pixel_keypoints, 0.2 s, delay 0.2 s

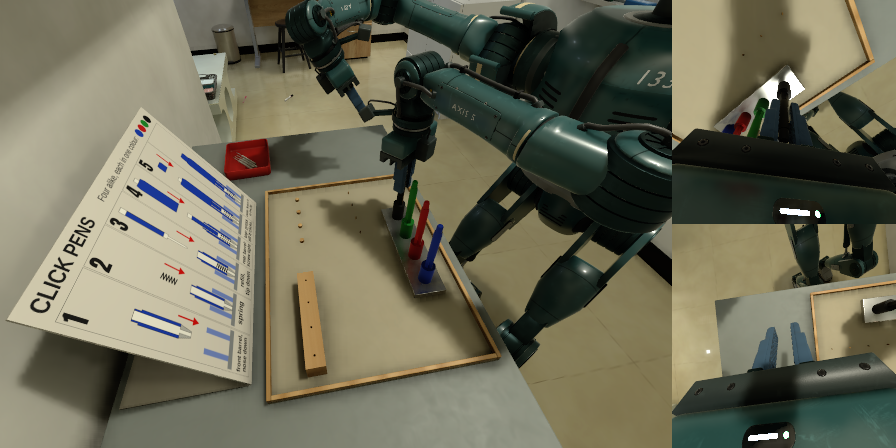R 56 -276 718, 53 48 69, 26 69 -68, 20. L 134 -82 621, 3 70 72, 67 -55 50, 13. Base. Camera 503, -3 -70 -72

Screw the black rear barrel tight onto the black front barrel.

R495258500 L573357500563429510566449487 B500500500
